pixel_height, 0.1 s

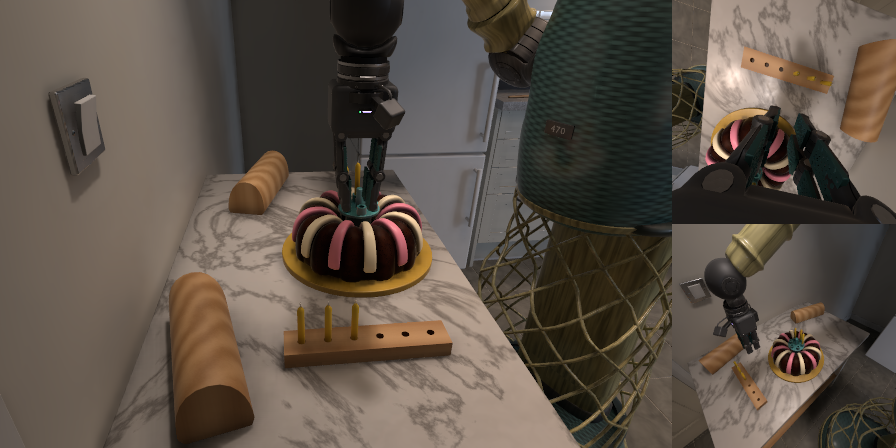R 33 241 564, -1 100 1, -99 -1 -12, 22. Base. Camera 462, 1 46 89, 100 -2 0

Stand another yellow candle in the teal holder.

R358222199499500500500 B500500500
